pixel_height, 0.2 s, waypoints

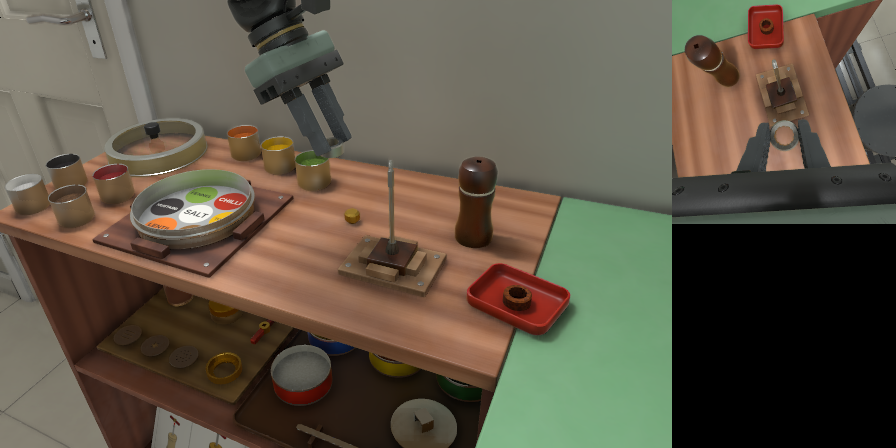R -28 295 643, 39 87 -32, -64 0 -77, 30. Camera 462, -4 55 84, 100 7 0

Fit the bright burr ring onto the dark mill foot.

R356127189500502500470
